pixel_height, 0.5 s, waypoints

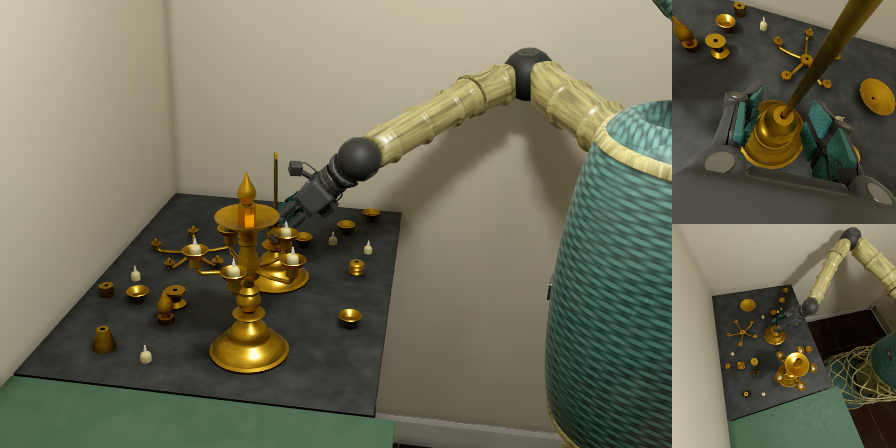R -99 641 1392, -69 70 16, 24 1 97, 58. Camera 772, 1 42 91, 100 -3 0

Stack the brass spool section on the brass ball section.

R292221154500497500500
